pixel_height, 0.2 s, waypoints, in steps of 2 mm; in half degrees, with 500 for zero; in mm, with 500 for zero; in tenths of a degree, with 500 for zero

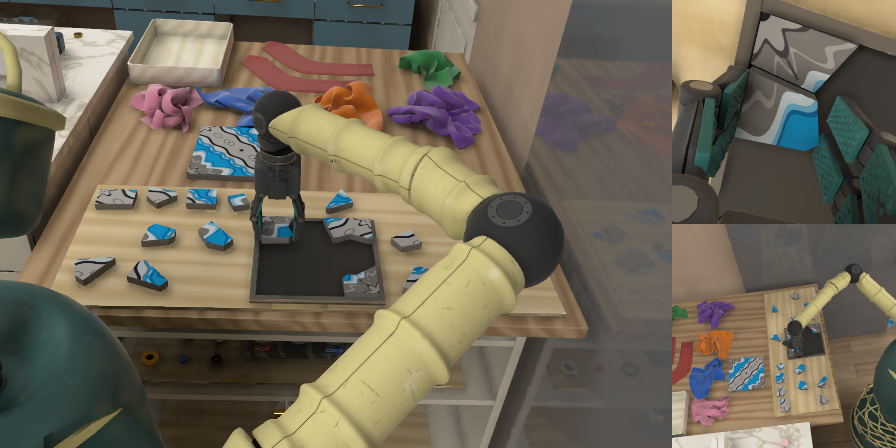R -63 744 966, 0 100 0, 100 0 4, 59. Base. Camera 1615, 4 60 80, 100 -6 0

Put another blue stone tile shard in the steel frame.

R275228430499501500514 B500500500
